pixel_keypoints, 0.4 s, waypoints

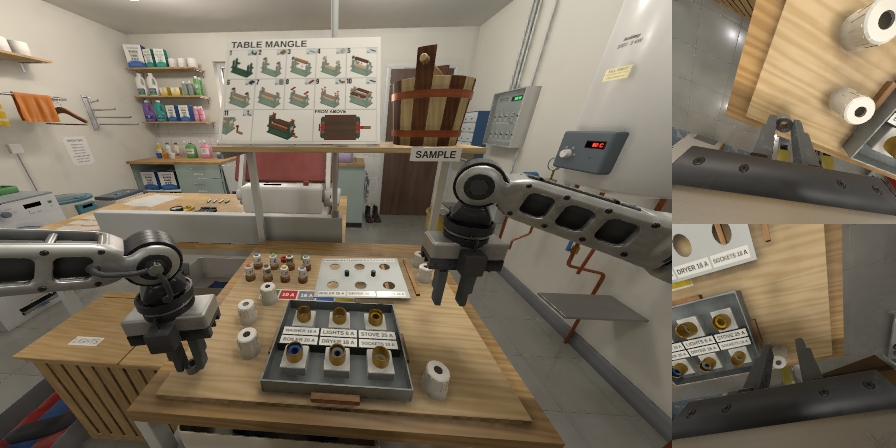R 203 131 403, 0 92 40, 100 2 -5, 32. L -248 235 385, 0 92 40, 99 -5 12, 22. Base. Head -11 23. Camera 426, 0 -92 -40

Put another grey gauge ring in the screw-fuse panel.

R626519501 L390565573408646560397647568 B500500500
